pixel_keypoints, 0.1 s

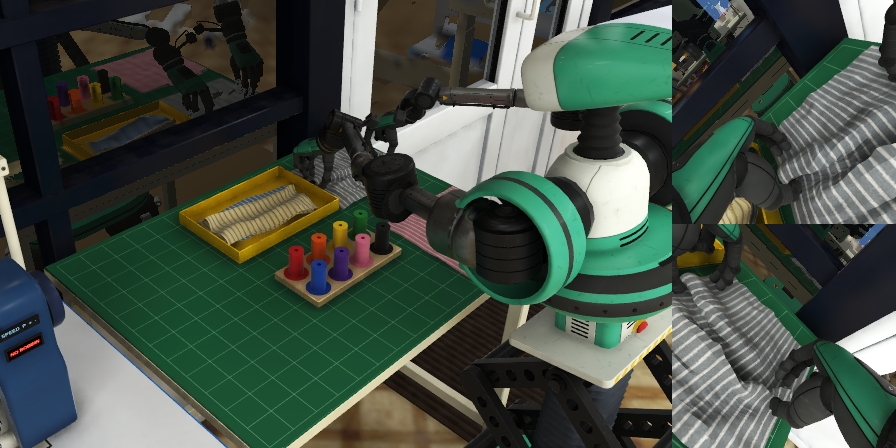R 109 -170 1923, -4 82 57, -84 -33 42, 22, tips 15 29 124, 24 66 125, 6 65 125, -10 40 65, -22 39 59. L -47 -110 1826, -5 81 59, 62 49 -61, 41, tips 15 -19 124, 24 -75 126, 6 -76 125, -10 -41 66, -21 -39 60. Base. Camera 1764, 4 -82 -57

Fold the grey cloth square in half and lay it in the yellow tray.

R546333501548400502536394500t500500501i500498500m500499500r500500501l500500501 L483366499487439500474424497t500499500i500502500m500502500r500500499l500500500 B500500500
